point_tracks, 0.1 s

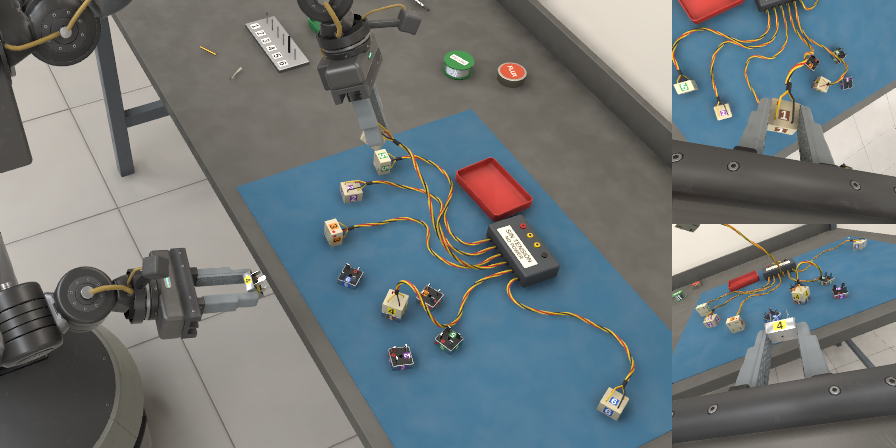R -119 84 1230, 92 -5 38, 28 76 -59, 28. L 54 -127 1261, 31 80 50, -20 57 -79, 28. Camera 1061, 4 -67 -75
0: (153.4, 293.7, 1.184)
1: (240.3, 272.7, 1.244)
2: (248.5, 301.5, 1.216)
10: (348.0, 48.8, 1.201)
11: (372.4, 137.7, 1.242)
12: (378.2, 120.1, 1.280)

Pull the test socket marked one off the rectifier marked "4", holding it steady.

0: (153.7, 293.9, 1.185)
1: (242.9, 281.1, 1.236)
2: (246.3, 293.2, 1.224)
10: (352.3, 37.3, 1.258)
11: (382.4, 118.1, 1.302)
12: (386.6, 111.4, 1.317)
